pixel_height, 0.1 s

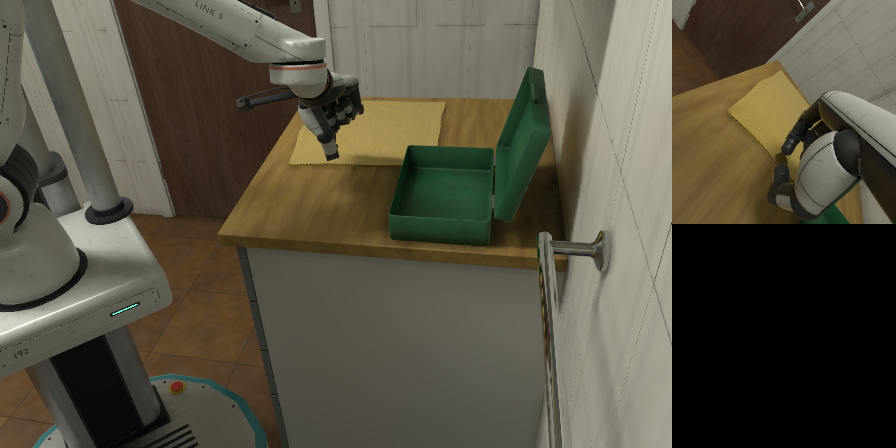R -49 548 1040, 21 97 11, 1 -12 99, 6, tips 24 46 155, 25 84 157, 9 63 92, -15 59 82, -31 59 74. Camera 620, -5 57 82, 100 9 0

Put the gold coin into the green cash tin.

R350143087507504486494t501503498i501496498m500500500r500500500l501500500
